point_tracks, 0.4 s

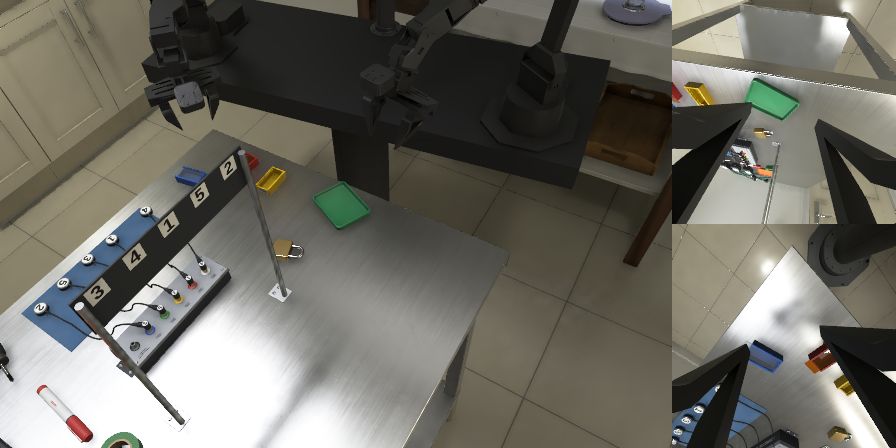R -302 -223 1142, 8 63 77, 91 -36 20, 66. L 93 -168 1018, -27 82 51, 73 52 -44, 60. Camera 1658, -9 -64 -76
0: (177.9, 72.6, 1.049)
1: (175.8, 126.3, 1.133)
2: (214.2, 113.4, 1.150)
10: (403.8, 76.1, 0.957)
11: (399.4, 145.2, 1.001)
12: (367.3, 126.8, 1.036)

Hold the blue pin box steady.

0: (178.8, 87.1, 1.044)
1: (177.4, 142.7, 1.122)
2: (212.9, 124.9, 1.151)
10: (350.8, 75.2, 1.016)
11: (341.4, 140.3, 1.051)
12: (315.8, 122.2, 1.088)
